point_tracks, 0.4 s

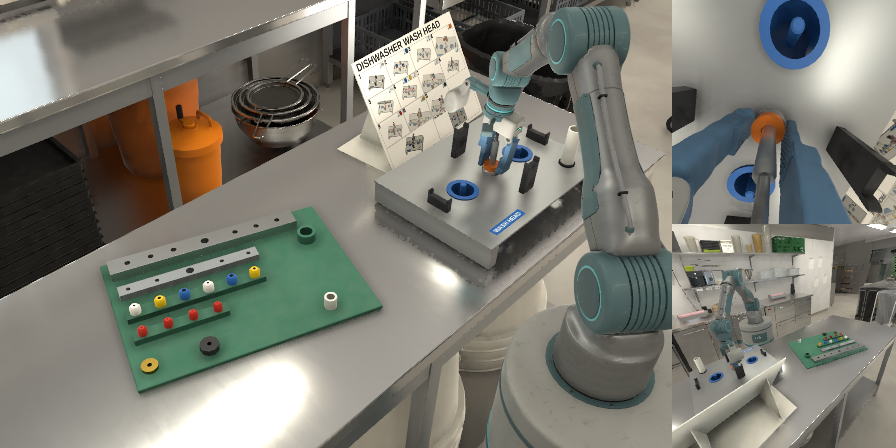R 360 -154 1666, -6 73 68, -69 -52 49, 37. Base. Camera 1041, 1 -77 -64
0: (496.0, 117.6, 1.584)
1: (494.5, 164.8, 1.652)
2: (475.4, 153.4, 1.680)
base: (0.000, 0.000, 0.000)

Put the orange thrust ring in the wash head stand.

0: (495.8, 118.2, 1.585)
1: (496.5, 166.8, 1.649)
2: (473.0, 152.8, 1.684)
